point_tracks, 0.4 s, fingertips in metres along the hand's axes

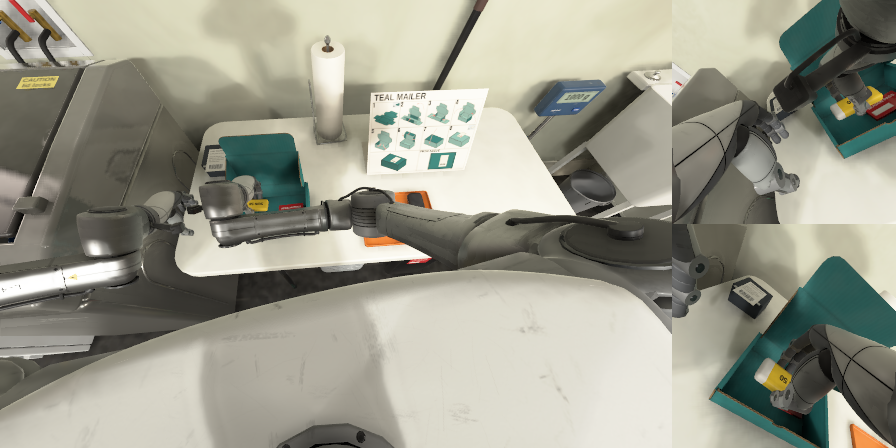R -271 -65 715, 1 42 91, -9 -91 42, 35, tips 14 23 134, 25 75 135, 6 74 136, -11 73 132. L -405 -14 628, -2 38 92, 18 91 -37, 59, tips 12 -13 134, 25 -88 135, 7 -89 135, -11 -89 131. Base. Head -13 64. Camera 1505, 0 -44 -90
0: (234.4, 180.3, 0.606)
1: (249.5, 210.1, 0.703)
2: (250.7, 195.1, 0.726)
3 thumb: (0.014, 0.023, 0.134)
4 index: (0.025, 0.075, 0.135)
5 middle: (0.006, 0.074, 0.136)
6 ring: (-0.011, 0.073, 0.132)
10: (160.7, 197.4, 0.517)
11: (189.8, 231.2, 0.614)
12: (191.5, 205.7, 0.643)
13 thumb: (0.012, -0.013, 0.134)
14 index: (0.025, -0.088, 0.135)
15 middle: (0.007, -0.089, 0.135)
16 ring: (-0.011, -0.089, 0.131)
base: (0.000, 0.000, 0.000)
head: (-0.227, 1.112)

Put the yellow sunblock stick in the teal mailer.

0: (234.3, 172.4, 0.631)
1: (248.7, 200.4, 0.731)
2: (249.6, 190.0, 0.748)
3 thumb: (0.014, 0.045, 0.129)
4 index: (0.024, 0.063, 0.132)
5 middle: (0.007, 0.067, 0.134)
6 ring: (-0.011, 0.068, 0.130)
10: (161.0, 197.1, 0.517)
11: (190.2, 231.0, 0.614)
12: (191.9, 205.5, 0.643)
13 thumb: (0.013, -0.014, 0.134)
